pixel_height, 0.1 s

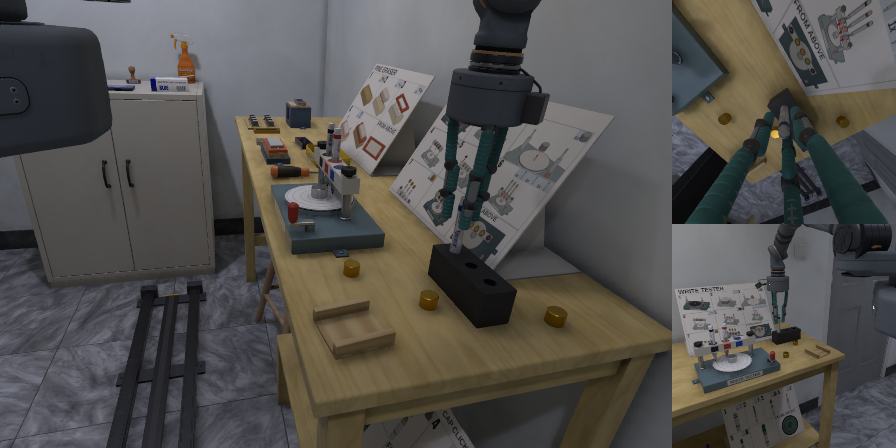R 202 230 560, -1 100 1, 91 1 41, 31. Base. Camera 348, 2 42 91, 100 -6 0

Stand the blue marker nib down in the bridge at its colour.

R462212118500500500480 B500500500
